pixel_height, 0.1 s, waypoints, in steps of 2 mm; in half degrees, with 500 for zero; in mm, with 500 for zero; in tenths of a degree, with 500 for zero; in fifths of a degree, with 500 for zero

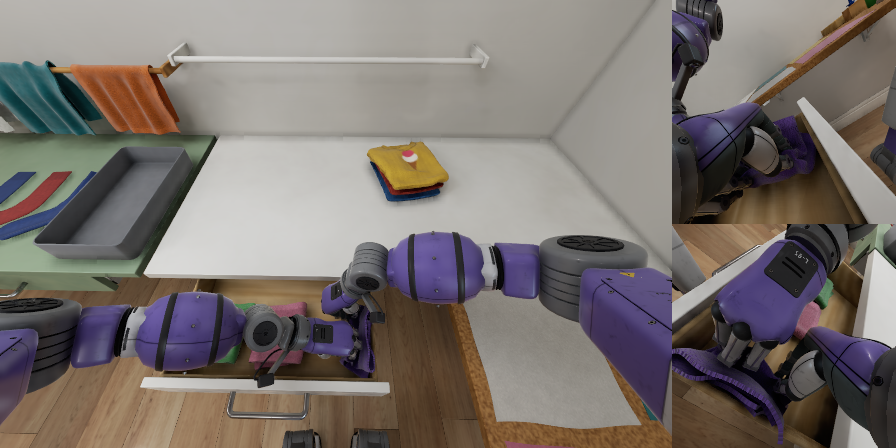R 30 616 200, 34 94 0, -94 34 0, 1, tips 17 34 125, 21 51 126, 4 49 126, -12 47 121. L 27 615 114, 33 94 0, -94 33 0, 1, tips 14 -36 124, 21 -52 126, 6 -51 126, -12 -49 122. Base. Head 0 52. Camera 1356, 0 78 62, 100 0 0

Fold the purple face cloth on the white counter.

R344315364501500500499t504540479i497474486m501488493 L343353365500499497499t506461479i498524488m499514492r500501499 B500500500 E500500
